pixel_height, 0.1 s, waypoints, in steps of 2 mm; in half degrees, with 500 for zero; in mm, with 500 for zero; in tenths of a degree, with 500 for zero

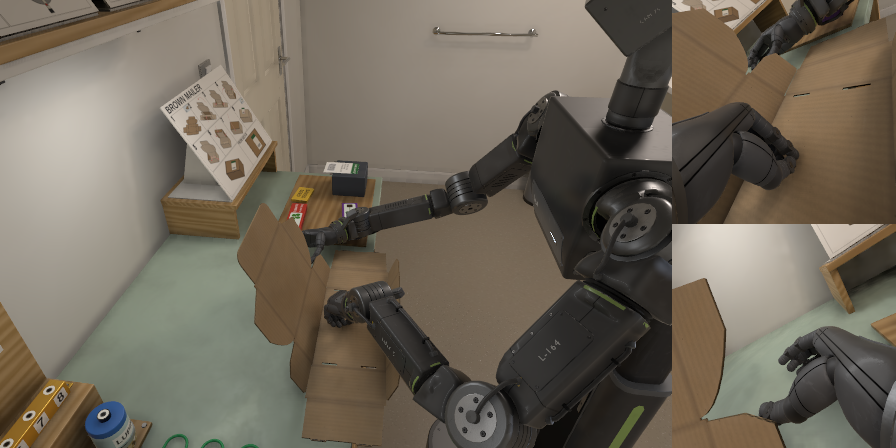R -94 699 885, -39 24 -89, -92 -8 38, 48, tips 13 9 105, 18 70 106, 3 70 105, -11 70 102, -23 72 92. L 21 736 696, 5 99 15, 62 9 -78, 0, tips 12 -34 101, 19 -41 105, 3 -37 102, -10 -40 101, -23 -44 91. Base. Camera 1599, 0 56 83, 100 1 0

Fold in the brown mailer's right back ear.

R314259449499495498499t500500500i500500500m500501500r500500500l500501500 L347323427500500498500t500499500i499501499m499495503r499497502l500499500 B500500500
